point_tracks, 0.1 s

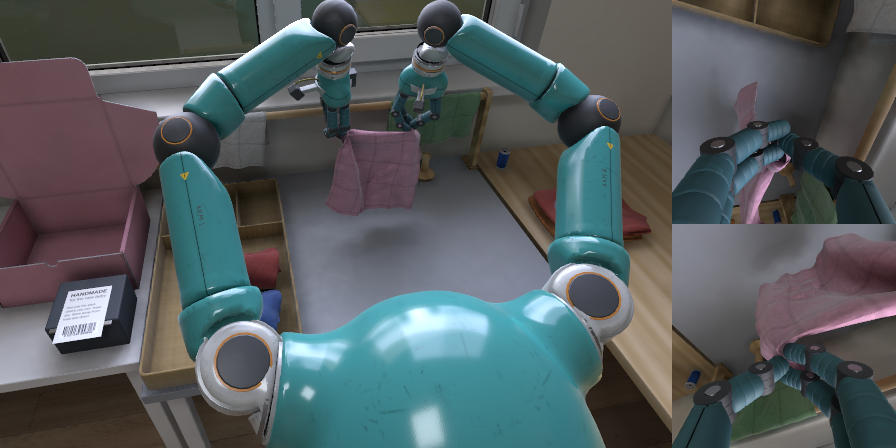R 158 -209 963, -5 51 86, -98 -18 4, 0, tips 0 -4 143, 12 8 146, -12 3 145. L -8 -194 929, -3 52 85, -33 -81 48, 0, tips 0 4 143, 12 -3 145, -12 -7 146. Base. Camera 721, 0 -76 -65
0: (423.3, 77.3, 0.860)
1: (415.6, 123.1, 0.962)
2: (406.0, 121.5, 0.963)
3: (0.000, -0.004, 0.143)
4: (0.012, 0.008, 0.146)
5: (-0.012, 0.003, 0.145)
10: (332.3, 79.6, 0.826)
11: (329.4, 123.0, 0.934)
12: (332.6, 130.1, 0.924)
13: (0.000, 0.004, 0.143)
14: (0.012, -0.003, 0.145)
15: (-0.012, -0.007, 0.146)
base: (0.000, 0.000, 0.000)

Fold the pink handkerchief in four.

0: (423.4, 77.7, 0.859)
1: (416.0, 124.2, 0.961)
2: (406.4, 122.7, 0.961)
3: (0.000, -0.002, 0.142)
4: (0.012, 0.002, 0.144)
5: (-0.012, 0.003, 0.144)
10: (333.7, 80.6, 0.826)
11: (330.9, 124.5, 0.933)
12: (332.7, 131.8, 0.922)
13: (0.000, -0.003, 0.140)
14: (0.012, 0.003, 0.142)
15: (-0.012, 0.001, 0.142)
